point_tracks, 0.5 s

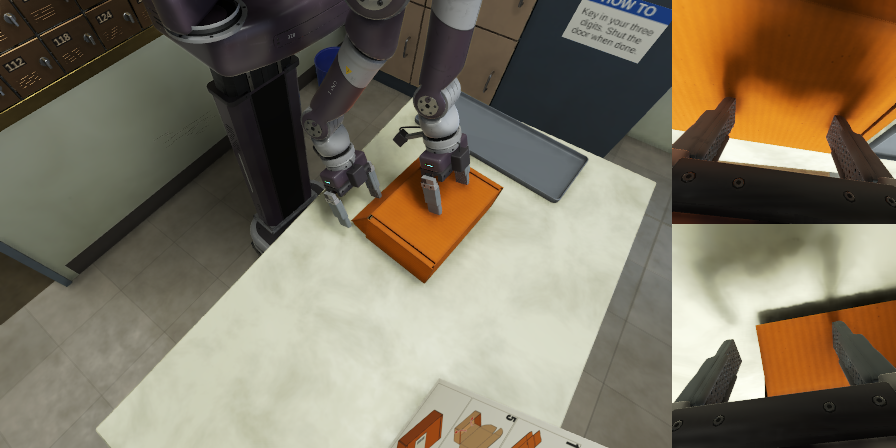R 55 -39 800, 36 71 61, 68 -64 35, 94. L 241 -67 758, 30 69 65, 67 -64 37, 94. Base. Camera 1519, -1 -51 -86
0: (340.6, 162.2, 0.727)
1: (342.2, 221.8, 0.780)
2: (375.4, 190.0, 0.820)
10: (442.0, 144.6, 0.679)
11: (462.4, 175.9, 0.779)
12: (432.6, 208.5, 0.737)
base: (0.000, 0.000, 0.000)

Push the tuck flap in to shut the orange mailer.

0: (350.4, 173.7, 0.732)
1: (351.1, 232.6, 0.783)
2: (383.9, 201.0, 0.824)
10: (440.8, 147.2, 0.689)
11: (460.1, 177.7, 0.790)
12: (430.8, 209.9, 0.747)
